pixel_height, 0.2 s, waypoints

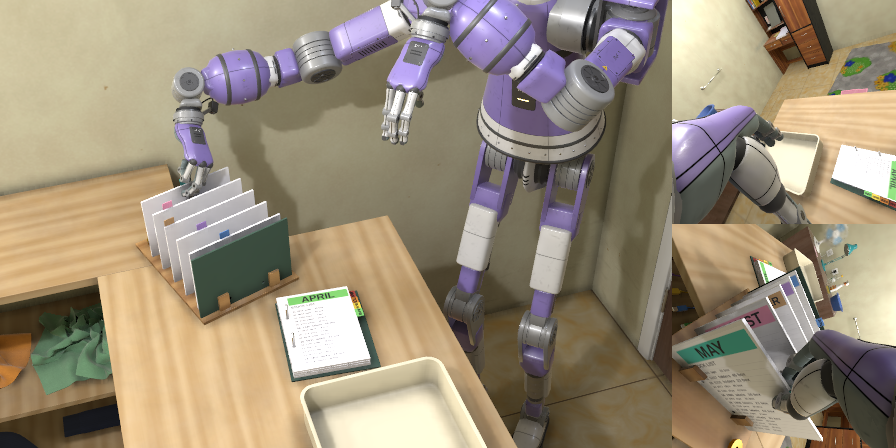R -365 1236 1691, -41 86 -29, 57 0 -82, 0, tips 15 40 124, 23 54 125, 8 54 125, -10 40 61. L 85 903 1425, 0 100 0, 49 0 87, 96, tips 15 12 123, 21 -106 124, 4 -106 125, -13 -107 122. Base. Camera 1378, -2 62 78, 100 4 0

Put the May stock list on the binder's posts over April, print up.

R186188144t502522491i498491496m498489494r500501497 L404117475 B500500500
